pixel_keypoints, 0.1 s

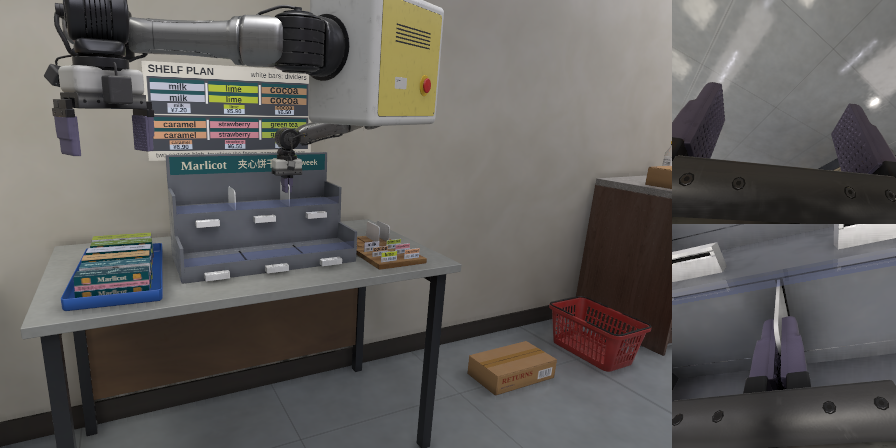R -172 -124 1609, -3 97 25, -91 8 -41, 2. L -325 -114 658, -3 97 25, 61 -18 77, 94. Base. Camera 529, 3 -97 -25

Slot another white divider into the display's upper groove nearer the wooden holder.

R450397501452448500448449503 L266248500 B500500500
